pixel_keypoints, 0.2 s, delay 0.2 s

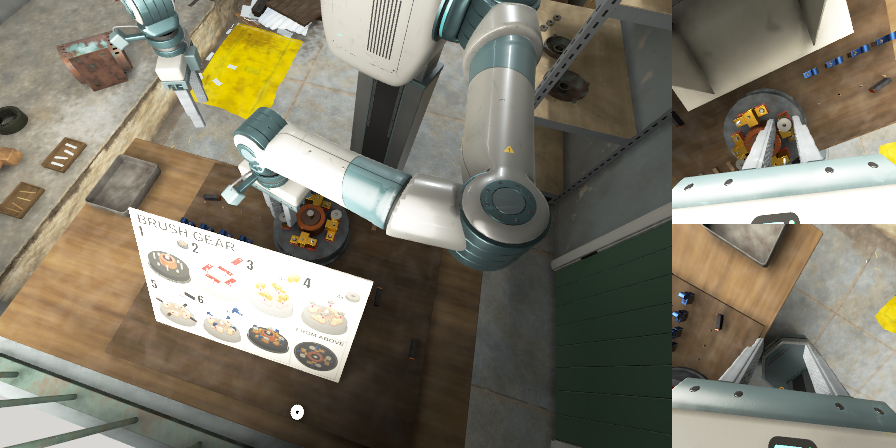R -338 -285 781, -3 43 90, -9 -90 42, 72. L -117 -19 707, -3 43 90, -84 -50 21, 31. Base. Camera 746, 3 -43 -90

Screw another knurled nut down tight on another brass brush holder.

R345266500363349500366309500 L440443501437493485458480516 B500500500
